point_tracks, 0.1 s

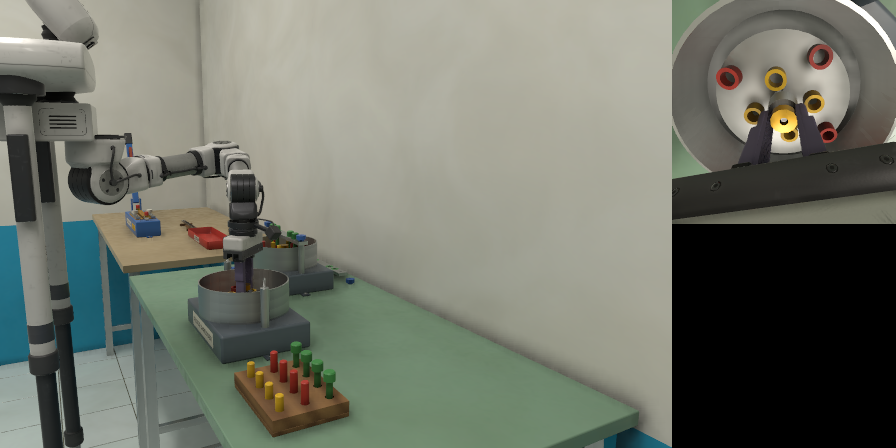R -211 141 1240, -1 99 17, -28 16 -95, 27. Base. Camera 1290, 1 -99 -17
0: (242.5, 233.2, 1.220)
1: (247.8, 281.9, 1.262)
2: (238.9, 287.3, 1.218)
base: (0.000, 0.000, 0.000)

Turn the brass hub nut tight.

0: (242.5, 233.2, 1.220)
1: (248.9, 281.3, 1.267)
2: (237.7, 287.9, 1.213)
